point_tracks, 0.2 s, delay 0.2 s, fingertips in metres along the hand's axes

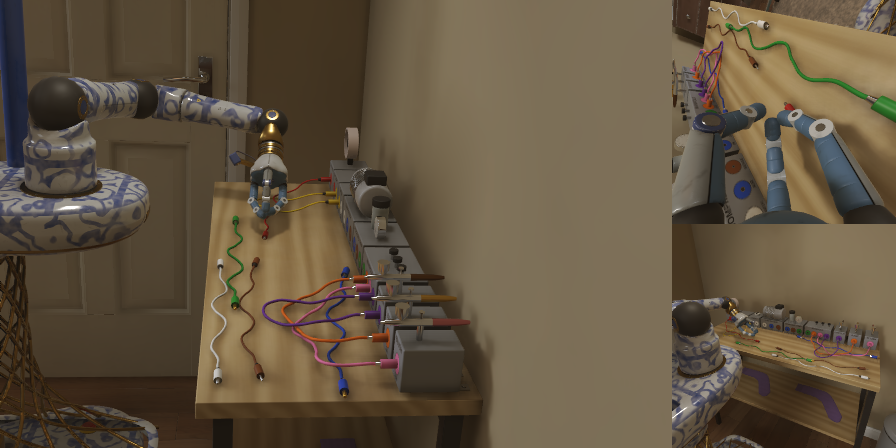R -156 -22 1778, -2 87 -50, -5 50 87, 19, tips 0 -32 147, 5 -4 145, -5 -13 141. Base. Camera 660, 6 -93 -35
0: (268.6, 168.5, 1.838)
1: (265.0, 208.9, 1.761)
2: (265.4, 217.6, 1.795)
3 thumb: (0.000, -0.032, 0.147)
4 index: (0.005, -0.004, 0.145)
5 middle: (-0.005, -0.013, 0.141)
base: (0.000, 0.000, 0.000)

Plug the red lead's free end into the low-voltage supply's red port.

0: (268.1, 179.4, 1.847)
1: (264.6, 220.1, 1.771)
2: (265.0, 228.4, 1.803)
3 thumb: (0.000, -0.032, 0.146)
4 index: (0.004, -0.005, 0.145)
5 middle: (-0.004, -0.012, 0.141)
